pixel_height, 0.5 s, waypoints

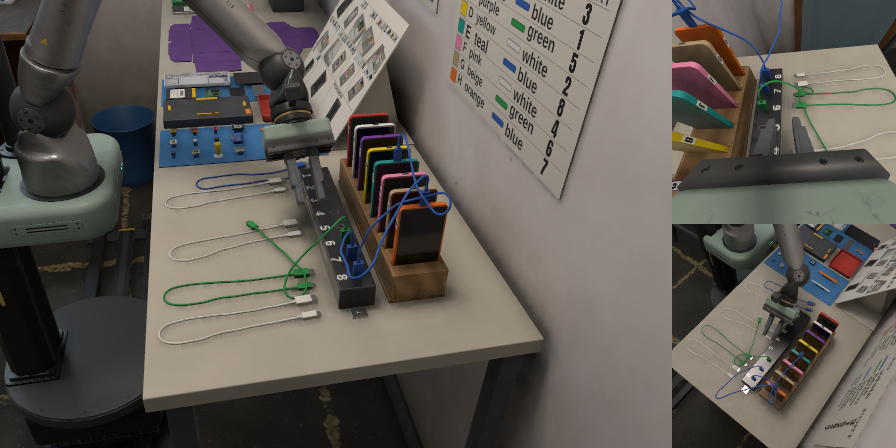R -23 526 804, 24 66 -71, -96 5 -29, 23. Base. Camera 621, 2 59 81, 100 -4 0

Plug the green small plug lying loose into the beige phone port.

R268188099558487532500 B500500500
